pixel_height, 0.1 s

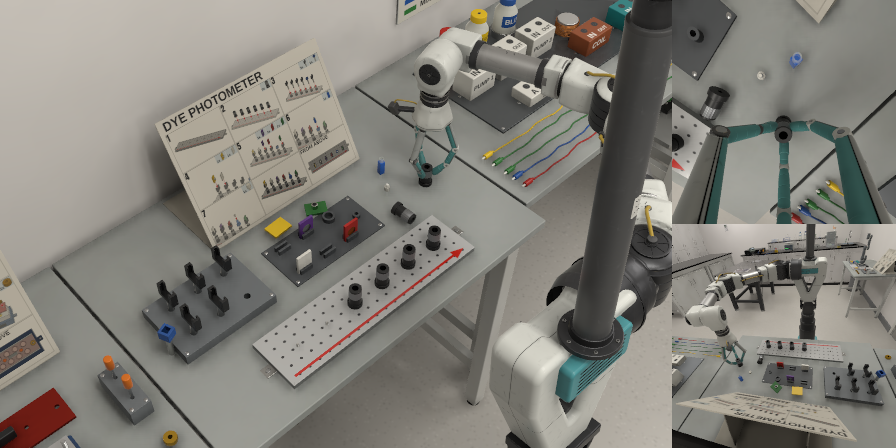R 198 1364 1381, 0 100 0, 62 0 78, 19, tips 0 -17 199, 14 8 200, -14 8 200. Base. Camera 1406, 0 75 67, 100 0 0

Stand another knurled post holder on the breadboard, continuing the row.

R426168041500500500484t500514496i482489493m518489492
